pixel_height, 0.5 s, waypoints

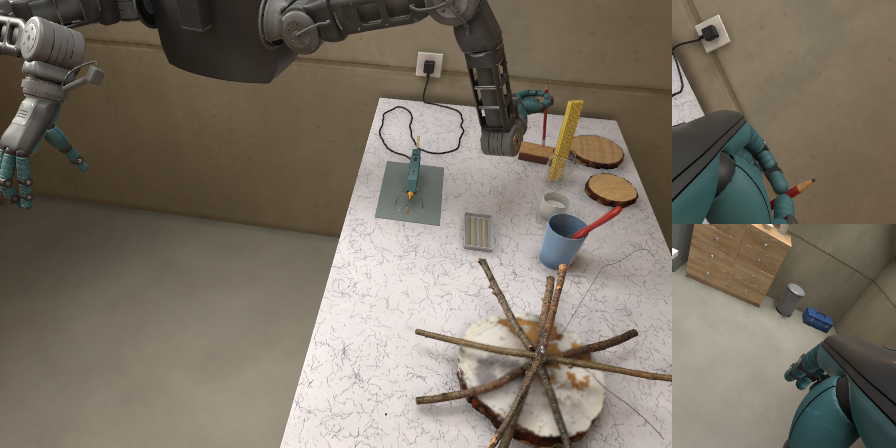R -477 516 668, 6 100 -6, -47 -3 -88, 96, tips 15 -12 123, 21 106 124, 4 106 125, -13 107 122. L 524 592 1123, 94 -17 31, 28 -18 -94, 0, tips 18 -36 106, 19 -53 107, 6 -44 67, -10 -41 59. Base. Camera 870, 0 67 74, 100 0 0

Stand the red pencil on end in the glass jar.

R051182355500500500500 L545094276500500500500t500497499i500502498m500499499r500499499 B499502504
